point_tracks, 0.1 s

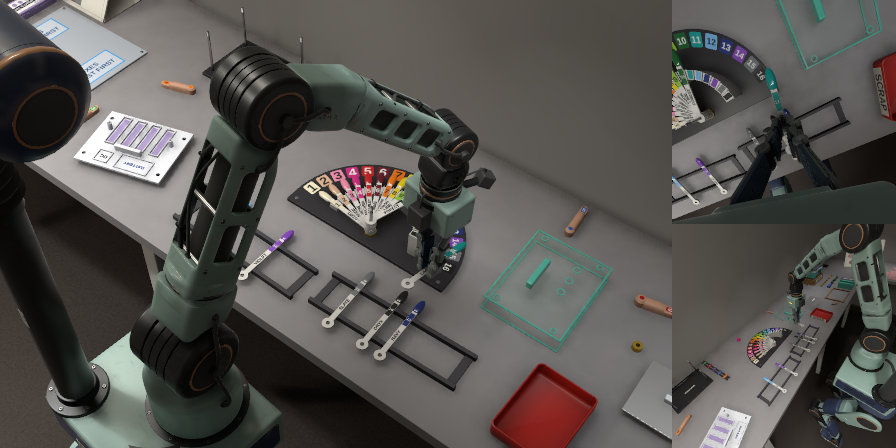R 155 64 1418, -1 66 75, 65 58 -50, 9. Base. Camera 1238, 0 -65 -76
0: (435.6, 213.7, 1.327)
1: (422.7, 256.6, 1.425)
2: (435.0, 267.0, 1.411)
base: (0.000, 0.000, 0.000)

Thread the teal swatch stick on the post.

0: (425.0, 189.5, 1.361)
1: (415.1, 233.8, 1.458)
2: (422.6, 241.2, 1.447)
